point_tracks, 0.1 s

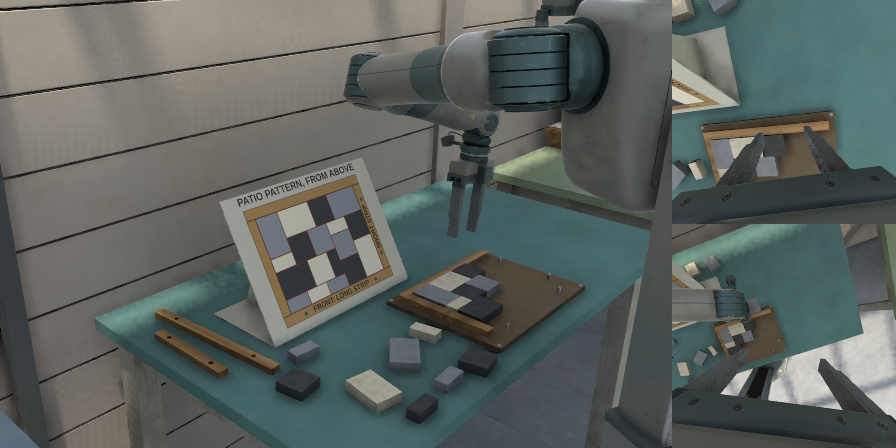R 495 -330 1544, -1 93 37, 94 -12 32, 128. L 298 12 1682, -10 96 28, 67 -14 73, 73. Base. Camera 1628, 1 -93 -38
0: (571.3, 12.6, 1.499)
1: (535.0, 72.0, 1.520)
2: (592.1, 68.4, 1.568)
10: (469.3, 178.4, 1.649)
11: (471.9, 225.2, 1.716)
12: (450.8, 231.0, 1.648)
base: (0.000, 0.000, 0.000)

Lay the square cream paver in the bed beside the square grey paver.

0: (571.2, 12.5, 1.498)
1: (535.0, 72.0, 1.519)
2: (592.1, 68.3, 1.567)
10: (445.8, 164.4, 1.686)
11: (450.0, 209.9, 1.755)
12: (428.6, 216.1, 1.688)
